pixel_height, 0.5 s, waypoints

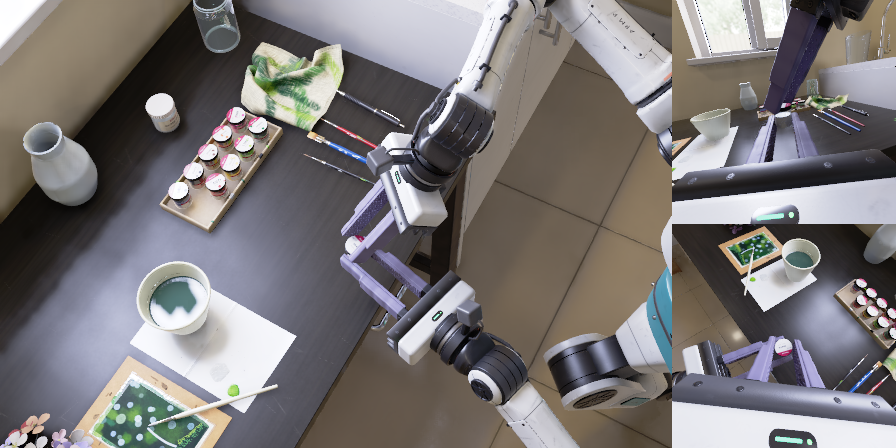R -53 1020 535, -53 84 -14, -25 0 97, 32. L -53 1060 534, -70 0 71, 71 0 70, 28. Camera 1138, -7 87 48, 100 8 0

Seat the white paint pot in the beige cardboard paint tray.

R355241118500500500494 L358255078499501501522
